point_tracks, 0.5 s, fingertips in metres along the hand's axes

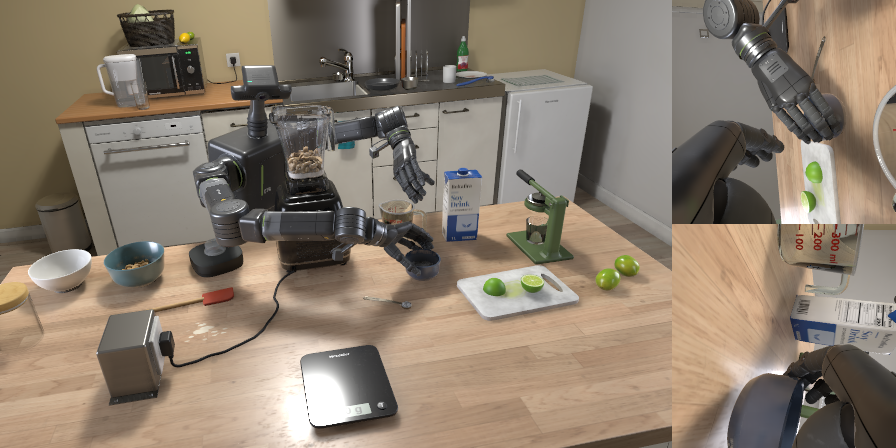R 208 92 1284, 76 64 4, 33 -44 83, 79, tips 16 2 125, 21 95 125, 4 96 125, -12 90 122, -27 91 108. L 233 -91 1374, 68 73 -1, 47 -43 77, 96, tips 15 12 123, 22 -105 124, 4 -106 125, -13 -107 122, -28 -105 102. Camera 1628, -5 -89 -45
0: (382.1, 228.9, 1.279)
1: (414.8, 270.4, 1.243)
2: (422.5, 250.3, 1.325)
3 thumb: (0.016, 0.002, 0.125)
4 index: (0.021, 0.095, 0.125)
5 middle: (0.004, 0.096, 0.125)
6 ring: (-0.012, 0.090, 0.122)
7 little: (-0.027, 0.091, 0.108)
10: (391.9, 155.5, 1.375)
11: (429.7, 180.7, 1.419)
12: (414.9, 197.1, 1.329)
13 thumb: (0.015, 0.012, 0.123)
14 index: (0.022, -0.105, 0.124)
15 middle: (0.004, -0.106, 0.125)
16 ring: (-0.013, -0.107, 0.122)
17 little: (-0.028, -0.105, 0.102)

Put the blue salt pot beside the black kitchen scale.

0: (381.9, 225.2, 1.275)
1: (415.3, 265.1, 1.245)
2: (421.9, 248.2, 1.315)
3 thumb: (0.016, 0.029, 0.124)
4 index: (0.020, 0.077, 0.126)
5 middle: (0.004, 0.084, 0.125)
6 ring: (-0.012, 0.091, 0.122)
7 little: (-0.027, 0.092, 0.108)
10: (391.9, 155.4, 1.375)
11: (429.7, 180.7, 1.419)
12: (415.0, 197.0, 1.329)
14 index: (0.021, -0.105, 0.124)
16 ring: (-0.013, -0.106, 0.122)
